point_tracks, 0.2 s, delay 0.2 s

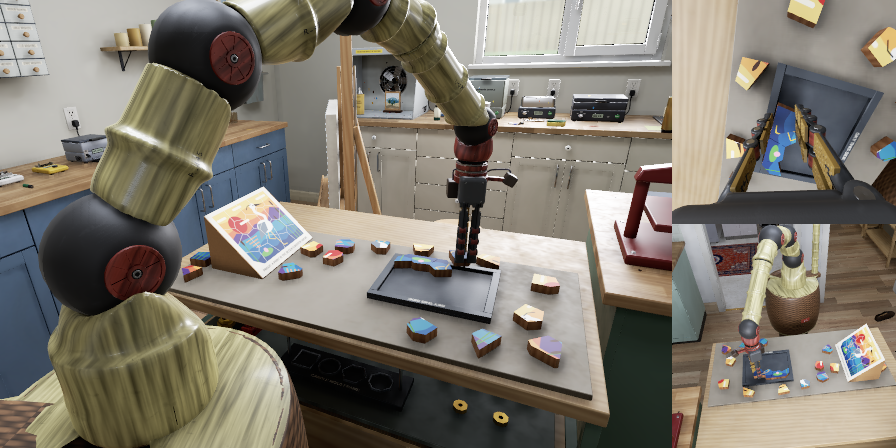R 290 58 959, 3 93 38, -13 38 -92, 36. Base. Camera 1359, -3 -92 -38
0: (467.6, 198.3, 0.914)
1: (461.3, 243.3, 0.985)
2: (464.9, 254.0, 0.934)
base: (0.000, 0.000, 0.000)

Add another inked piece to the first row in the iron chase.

0: (467.4, 202.1, 0.917)
1: (461.4, 247.6, 0.984)
2: (464.4, 256.7, 0.941)
